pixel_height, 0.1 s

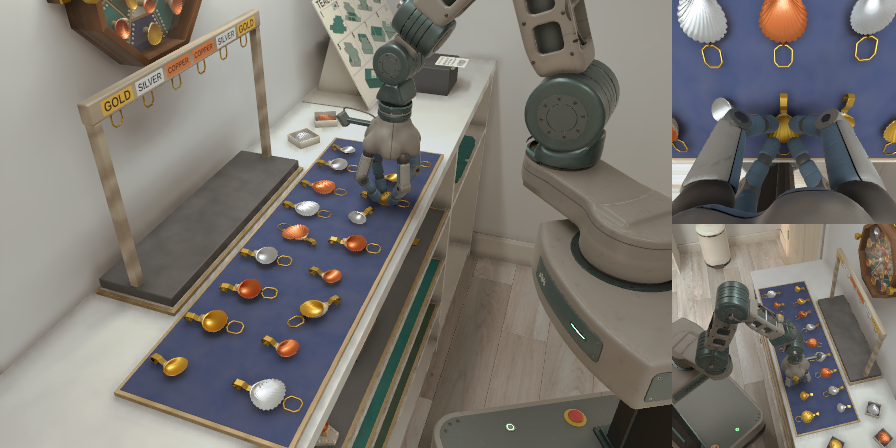R 86 599 973, -5 100 2, 92 4 40, 24, tips 0 -22 157, 22 0 157, 0 20 157, -21 0 157. Base. Camera 631, -1 57 82, 100 2 0

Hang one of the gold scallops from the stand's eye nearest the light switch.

R386188038500500500485t500506497i489500495m500489495r511500495 B500500500
